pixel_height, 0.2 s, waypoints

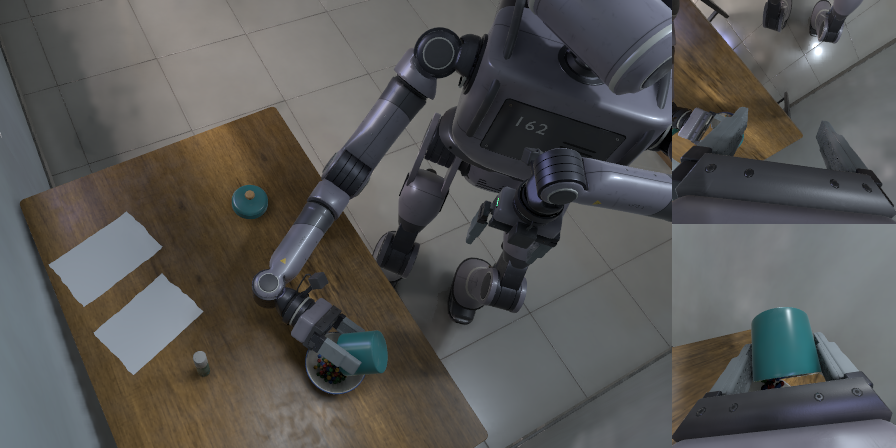R 170 1029 288, 82 0 -57, -44 -62 -64, 78. L 380 828 425, 0 100 0, 95 0 -30, 94. Camera 1146, 11 88 47, 99 -12 0

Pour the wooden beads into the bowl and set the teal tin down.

R358352122499500494490 L501243318
